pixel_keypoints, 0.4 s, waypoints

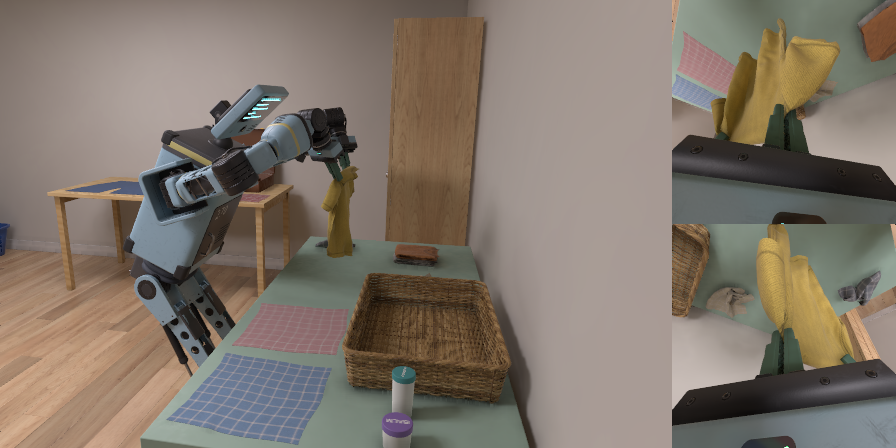R 5 -152 1552, 38 75 54, -69 -16 71, 3. L 38 -194 1727, 23 94 -24, 91 -13 39, 3. Base. Camera 622, 1 -97 -25

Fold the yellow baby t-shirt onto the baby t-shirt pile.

R482382502498429504495428500 L499372503507417501505418504
